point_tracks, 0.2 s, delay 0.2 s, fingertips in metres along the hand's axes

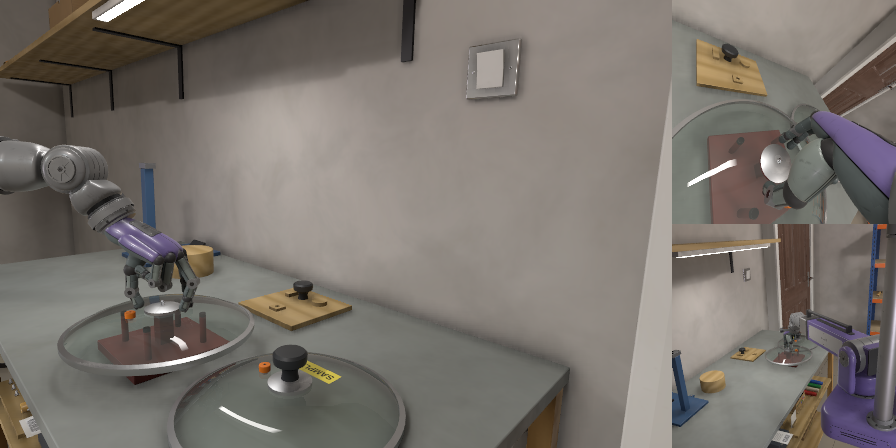R -270 119 664, -2 99 15, 100 3 -1, 58, tips 15 11 122, 24 85 123, 6 84 123, -8 29 66, -17 31 58. Base. Camera 309, 2 -99 -15
0: (158.0, 223.5, 0.645)
1: (136.1, 299.1, 0.664)
2: (186.3, 300.5, 0.663)
3 thumb: (0.015, 0.011, 0.122)
4 index: (0.024, 0.085, 0.123)
5 middle: (0.006, 0.084, 0.123)
6 ring: (-0.008, 0.029, 0.066)
7 little: (-0.017, 0.031, 0.058)
base: (0.000, 0.000, 0.000)

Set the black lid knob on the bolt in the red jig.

0: (158.3, 221.6, 0.645)
1: (135.3, 297.3, 0.664)
2: (187.6, 298.7, 0.663)
3 thumb: (0.015, 0.009, 0.122)
4 index: (0.024, 0.086, 0.123)
5 middle: (0.006, 0.086, 0.123)
6 ring: (-0.008, 0.030, 0.074)
7 little: (-0.017, 0.031, 0.068)
